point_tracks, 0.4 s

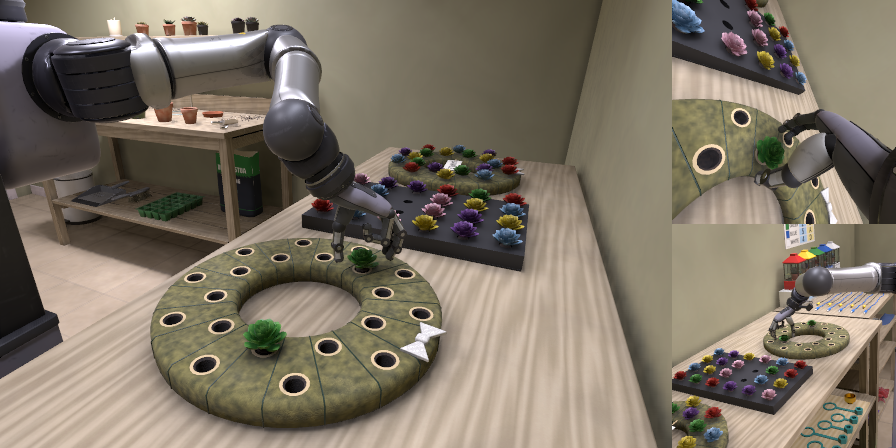R 41 40 568, 0 92 39, 97 -9 22, 59, tips 13 2 104, 21 73 106, 5 73 106, -8 34 52. Base. Camera 1177, 1 -92 -39
0: (367.4, 168.3, 0.522)
1: (337.2, 254.1, 0.560)
2: (390.7, 248.4, 0.577)
3: (0.013, 0.002, 0.104)
4: (0.021, 0.073, 0.106)
5: (0.005, 0.073, 0.106)
6: (-0.008, 0.034, 0.052)
base: (0.000, 0.000, 0.000)

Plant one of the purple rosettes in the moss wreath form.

0: (373.3, 125.3, 0.515)
1: (342.0, 215.1, 0.553)
2: (396.6, 210.4, 0.571)
3: (0.013, 0.003, 0.104)
4: (0.020, 0.075, 0.106)
5: (0.005, 0.076, 0.106)
6: (-0.008, 0.034, 0.055)
